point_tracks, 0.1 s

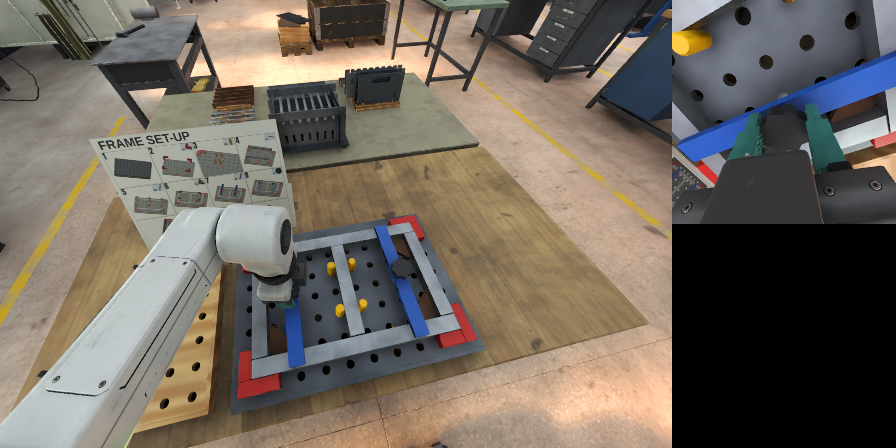R -98 142 472, 0 57 82, -4 82 -57, 43. Base. Head -12 55. Camera 542, 0 -57 -82
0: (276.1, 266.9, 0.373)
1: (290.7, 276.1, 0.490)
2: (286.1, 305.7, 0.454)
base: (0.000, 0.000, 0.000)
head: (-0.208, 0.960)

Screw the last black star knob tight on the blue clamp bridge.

0: (274.7, 267.4, 0.373)
1: (294.8, 280.5, 0.484)
2: (279.7, 301.6, 0.459)
head: (-0.206, 0.961)
